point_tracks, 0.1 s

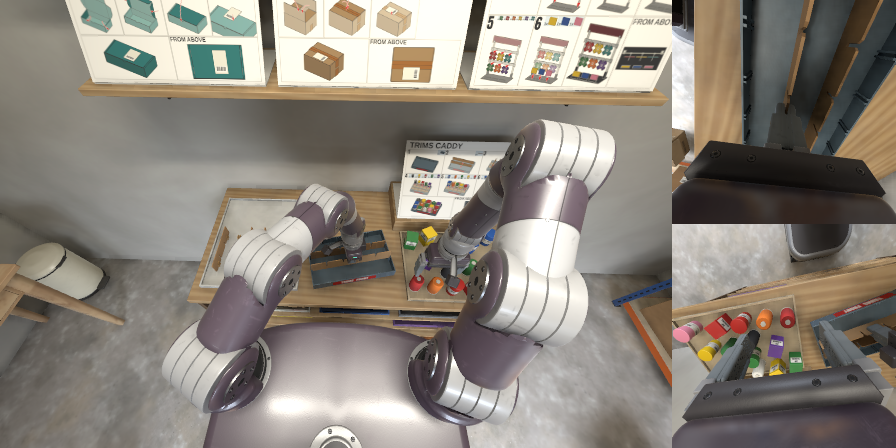R 288 137 762, 0 57 82, -100 -3 2, 94. L 57 128 960, 4 56 83, -18 -81 55, 2. Base. Camera 1753, 0 -57 -82
0: (449.2, 250.3, 0.663)
1: (454.2, 271.0, 0.761)
2: (414.6, 269.5, 0.763)
10: (350.9, 241.7, 0.861)
11: (349.9, 255.4, 0.966)
12: (351.1, 260.7, 0.954)
base: (0.000, 0.000, 0.000)

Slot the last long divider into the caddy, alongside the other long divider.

0: (449.1, 250.4, 0.663)
1: (454.2, 271.0, 0.760)
2: (414.6, 269.5, 0.763)
10: (350.9, 243.5, 0.870)
11: (349.9, 257.1, 0.975)
12: (351.0, 261.9, 0.964)
